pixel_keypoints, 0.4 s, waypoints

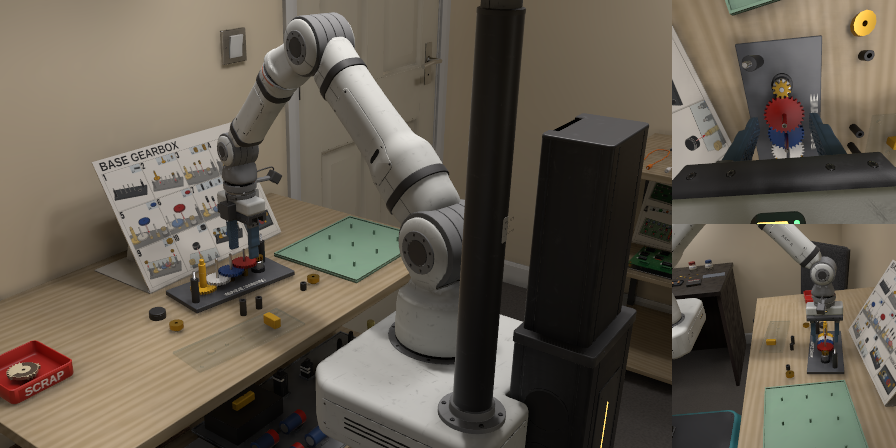R -200 52 1670, 1 93 37, 69 27 -68, 60. Base. Camera 1511, 0 -93 -37

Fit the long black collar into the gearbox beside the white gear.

R402452460398528454413538467 B500500500
